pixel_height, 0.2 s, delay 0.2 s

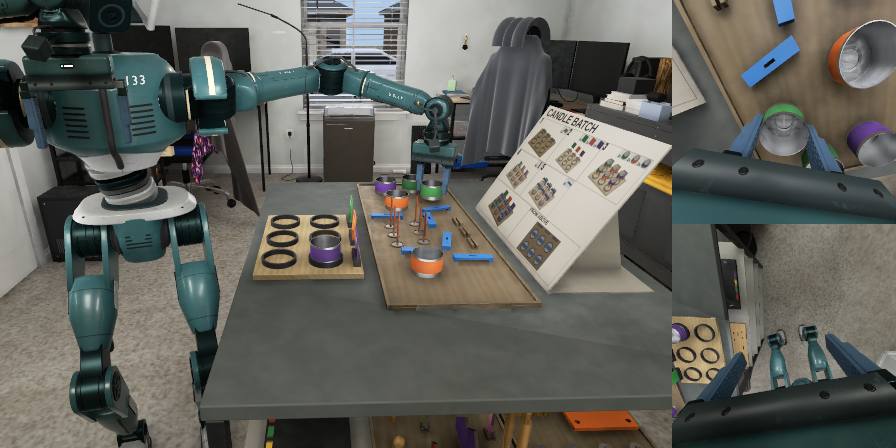R -389 155 723, 0 100 0, -95 0 -30, 110. L 257 388 1188, 0 100 1, -88 -1 47, 56. Base. Camera 430, 0 38 92, 100 0 0

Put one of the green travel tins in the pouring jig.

R084136275 L426165107500500500490 B500500500
